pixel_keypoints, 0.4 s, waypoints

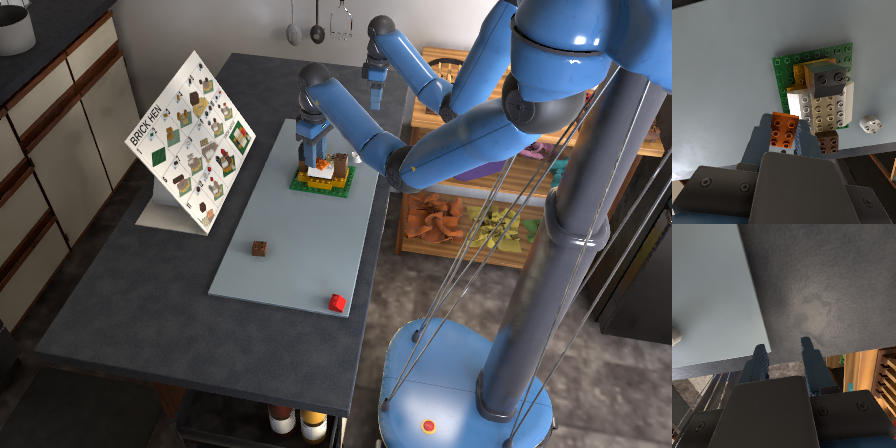R 120 -369 1662, -2 70 71, 18 -70 69, 41. L -53 -168 1410, -2 71 71, 54 -59 60, 31. Base. Camera 1910, 2 -71 -71

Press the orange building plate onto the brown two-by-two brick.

R542261500 L499328518500384511497390523 B500500500
